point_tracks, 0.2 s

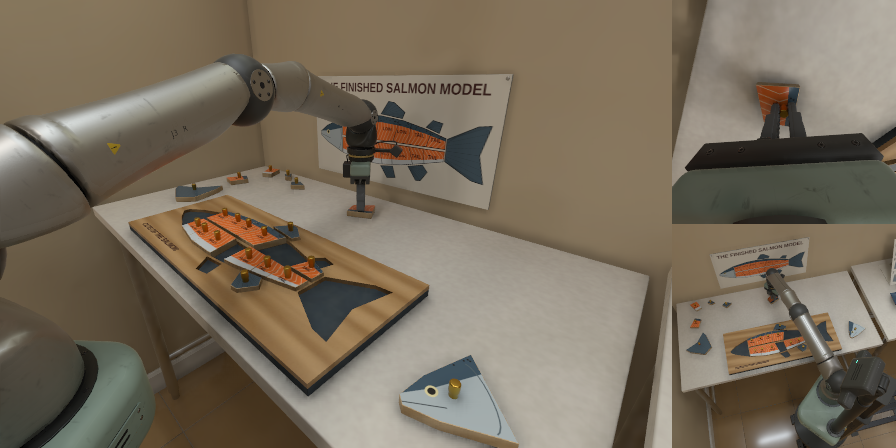R 66 -52 882, 2 91 42, -12 42 -90, 12. Base. Camera 1172, -2 -91 -42
0: (360.2, 158.7, 0.832)
1: (360.1, 201.3, 0.897)
2: (359.5, 205.7, 0.868)
base: (0.000, 0.000, 0.000)

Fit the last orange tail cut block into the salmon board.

0: (360.2, 156.1, 0.829)
1: (360.0, 199.8, 0.889)
2: (359.6, 202.5, 0.871)
